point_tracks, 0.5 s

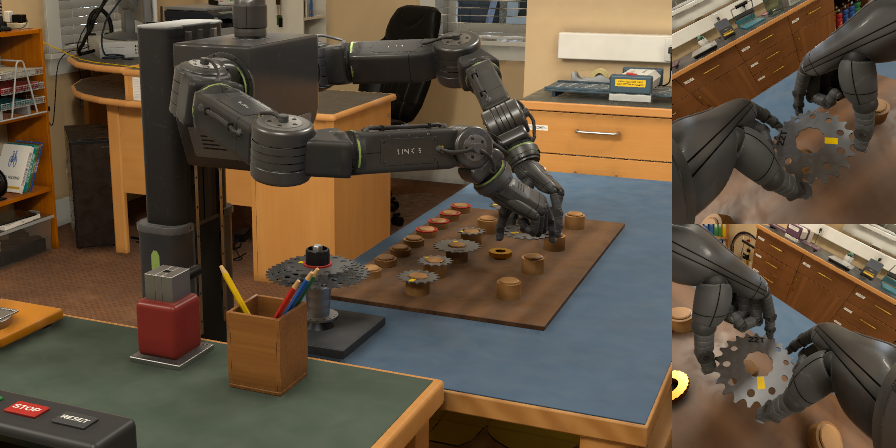R 315 19 1743, 9 82 57, 98 4 -21, 51, tips 12 -4 104, 12 82 105, 5 37 62, -8 34 55, -18 33 50. L 338 6 1791, -19 98 -2, -82 -14 56, 50, tips 12 4 104, 12 -82 105, 5 -36 63, -8 -34 55, -18 -33 50. Base. Camera 557, -1 -97 -26
0: (526.6, 173.3, 1.675)
1: (503.7, 233.8, 1.750)
2: (547.2, 235.7, 1.735)
3: (0.012, -0.004, 0.104)
4: (0.012, 0.082, 0.105)
5: (0.005, 0.037, 0.062)
6: (-0.008, 0.034, 0.055)
7: (-0.018, 0.033, 0.050)
10: (546.9, 157.4, 1.794)
11: (515.0, 223.7, 1.811)
12: (553.2, 229.7, 1.771)
13: (0.012, 0.004, 0.104)
14: (0.012, -0.082, 0.105)
15: (0.005, -0.036, 0.063)
16: (-0.008, -0.034, 0.055)
17: (-0.018, -0.033, 0.050)
base: (0.000, 0.000, 0.000)

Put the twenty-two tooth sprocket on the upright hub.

0: (494.6, 125.2, 1.621)
1: (483.1, 189.1, 1.700)
2: (521.9, 193.1, 1.669)
3: (0.013, -0.001, 0.106)
4: (0.013, 0.078, 0.106)
5: (0.005, 0.037, 0.060)
6: (-0.008, 0.034, 0.053)
7: (-0.017, 0.033, 0.050)
10: (540.5, 113.5, 1.718)
11: (505.6, 181.1, 1.749)
12: (536.2, 188.3, 1.697)
13: (0.015, 0.001, 0.105)
14: (0.013, -0.082, 0.105)
15: (0.005, -0.036, 0.062)
17: (-0.017, -0.033, 0.050)
